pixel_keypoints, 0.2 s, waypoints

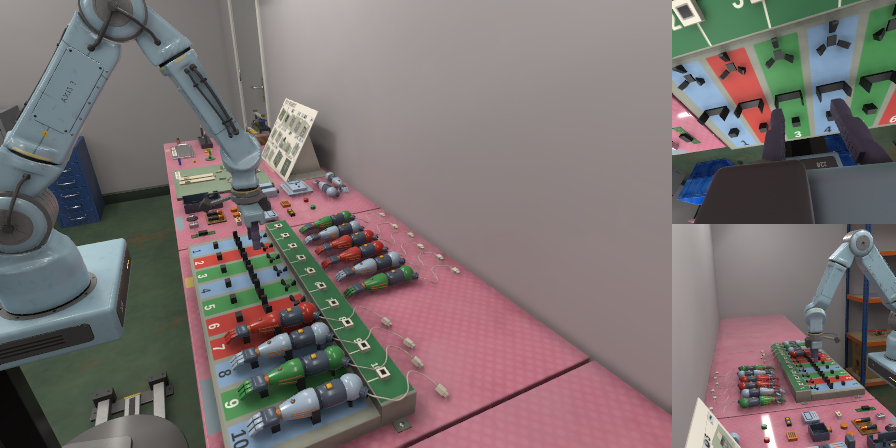R -199 26 916, 3 91 42, 39 38 -84, 47. Base. Camera 492, -3 -90 -44

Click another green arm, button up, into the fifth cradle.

R417443497 B500500500
